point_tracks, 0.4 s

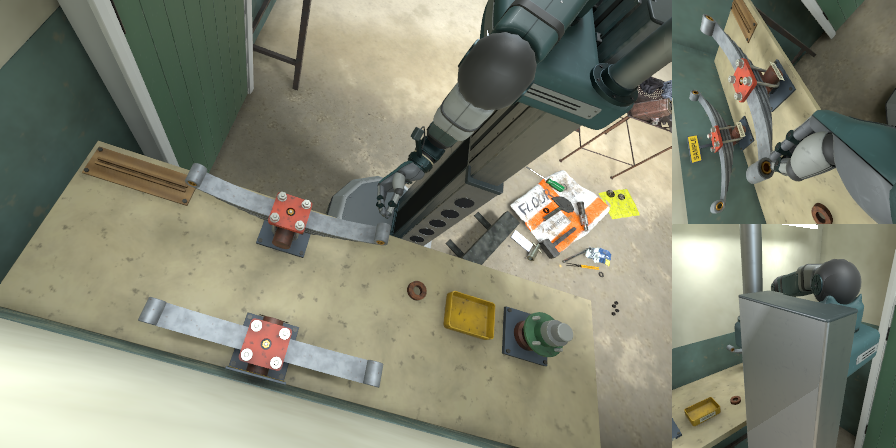R 122 -30 813, -24 88 -40, -69 14 71, 0, tips 15 41 124, 24 50 125, 7 50 125. Base. Camera 866, 21 -36 -91
0: (394.3, 169.8, 0.861)
1: (389.1, 209.7, 0.806)
2: (382.5, 211.1, 0.820)
3: (0.015, 0.041, 0.124)
4: (0.024, 0.050, 0.125)
5: (0.007, 0.050, 0.125)
base: (0.000, 0.000, 0.000)

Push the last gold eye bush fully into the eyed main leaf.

0: (397.1, 163.3, 0.866)
1: (400.6, 199.9, 0.789)
2: (375.8, 205.5, 0.843)
3: (0.015, 0.009, 0.124)
4: (0.024, 0.082, 0.125)
5: (0.006, 0.081, 0.125)
